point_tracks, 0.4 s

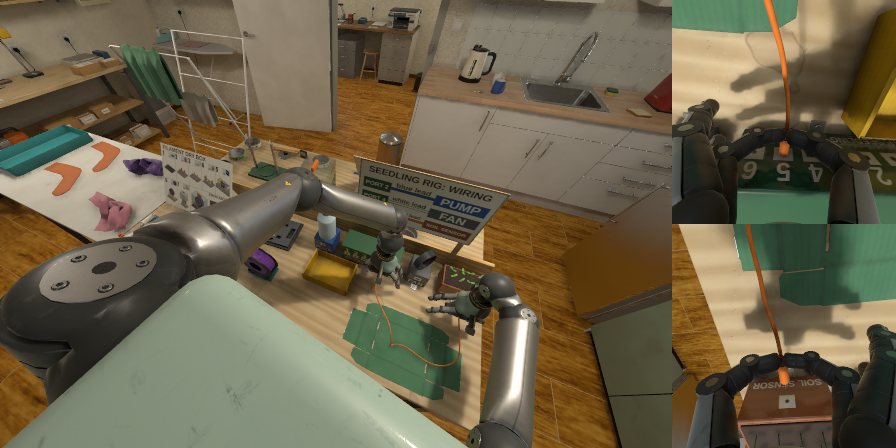R 409 309 753, 0 63 78, -91 -32 25, 1, tips 0 -13 129, 23 93 136, 0 6 131, -23 93 136. L 167 188 860, 1 60 80, -92 -31 25, 0, tips 0 11 130, 23 -79 144, 0 -6 133, -23 -79 145. Base. Camera 837, 0 -63 -77
0: (473.9, 302.4, 0.660)
1: (459.9, 316.3, 0.750)
2: (453.4, 313.7, 0.755)
3: (0.000, -0.013, 0.129)
4: (0.023, 0.093, 0.136)
5: (0.000, 0.006, 0.131)
6: (-0.023, 0.093, 0.136)
10: (383.3, 257.2, 0.764)
11: (375.9, 271.0, 0.863)
12: (380.9, 272.9, 0.858)
13: (0.000, 0.011, 0.130)
14: (0.023, -0.079, 0.144)
15: (0.000, -0.006, 0.133)
16: (-0.023, -0.079, 0.145)
base: (0.000, 0.000, 0.000)

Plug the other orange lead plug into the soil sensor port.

0: (473.8, 302.1, 0.661)
1: (459.8, 316.1, 0.751)
2: (453.5, 313.6, 0.756)
3: (0.000, -0.009, 0.127)
4: (0.023, 0.092, 0.137)
5: (0.000, -0.001, 0.127)
6: (-0.023, 0.092, 0.137)
10: (384.0, 254.9, 0.767)
11: (376.6, 268.7, 0.866)
12: (381.6, 270.6, 0.861)
13: (0.000, -0.003, 0.120)
14: (0.023, -0.078, 0.144)
15: (0.000, 0.017, 0.115)
16: (-0.023, -0.079, 0.144)
